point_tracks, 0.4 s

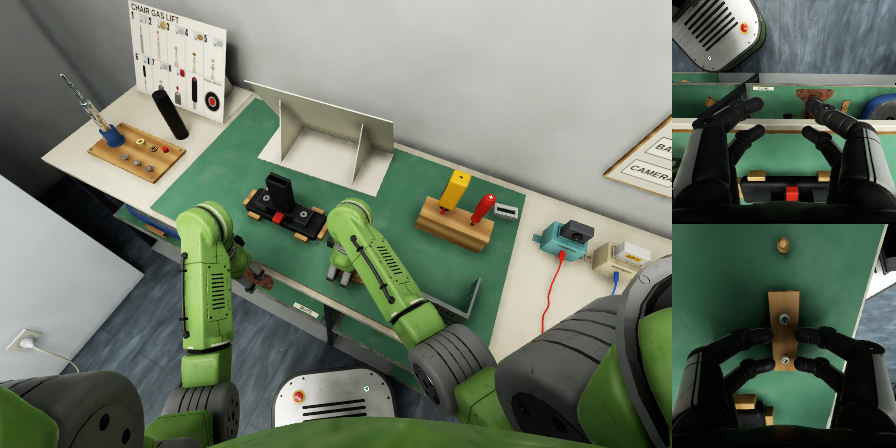R 28 121 842, 0 51 86, -45 77 -45, 20, tips 18 -18 130, 18 18 130, -18 18 130, -18 -18 131. L -235 130 781, 0 50 87, -89 -40 23, 46, tips 18 31 147, 18 -31 147, -18 -31 147, -18 31 146. Base. Camera 815, 0 -50 -86
0: (347.0, 248.6, 0.738)
1: (348.7, 262.0, 0.851)
2: (342.2, 274.5, 0.832)
3: (0.018, -0.018, 0.130)
4: (0.018, 0.018, 0.130)
5: (-0.018, 0.018, 0.130)
6: (-0.018, -0.018, 0.131)
10: (226.3, 255.6, 0.677)
11: (230.1, 269.6, 0.788)
12: (251.6, 281.2, 0.773)
13: (0.018, 0.031, 0.147)
14: (0.018, -0.031, 0.147)
15: (-0.018, -0.031, 0.147)
16: (-0.018, 0.031, 0.146)
base: (0.000, 0.000, 0.000)

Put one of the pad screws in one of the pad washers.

0: (346.9, 248.6, 0.738)
1: (347.5, 264.1, 0.848)
2: (343.4, 272.1, 0.836)
3: (0.018, -0.012, 0.130)
4: (0.018, 0.010, 0.130)
5: (-0.018, 0.010, 0.130)
6: (-0.018, -0.009, 0.131)
10: (226.3, 255.6, 0.677)
11: (230.1, 269.5, 0.788)
12: (251.7, 281.1, 0.773)
14: (0.018, -0.032, 0.147)
